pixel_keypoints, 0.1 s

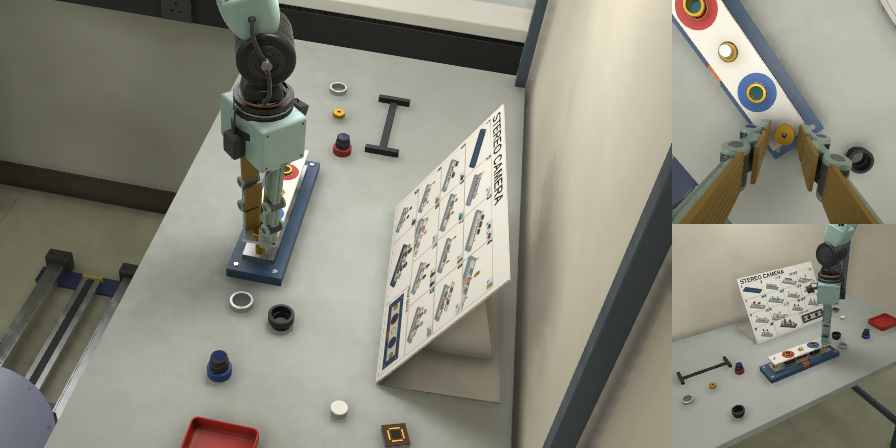R -127 1 1415, -8 74 67, 60 57 -56, 36. Base. Camera 1851, 8 -74 -67

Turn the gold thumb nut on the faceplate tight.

R425415500420494493428504507 B500500500
